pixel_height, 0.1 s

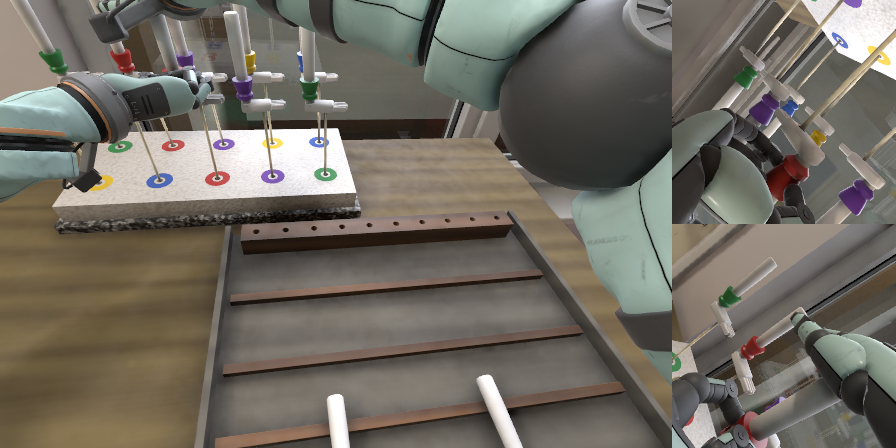R -203 148 431, -15 91 38, -65 -38 66, 25, tips 46 87 63, 22 121 81, 3 129 86. L -193 169 423, -19 0 98, -98 0 -19, 9, tips 15 -24 90, 15 -53 91, 6 -38 53. Base. Head -9 23. Camera 374, 4 71 70, 100 -6 0

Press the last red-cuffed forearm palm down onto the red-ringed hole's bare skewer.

R169065212500500500499t501500500i500500501m500500501 L177079199500500500491t499496497i502509497m500500500 B500500500
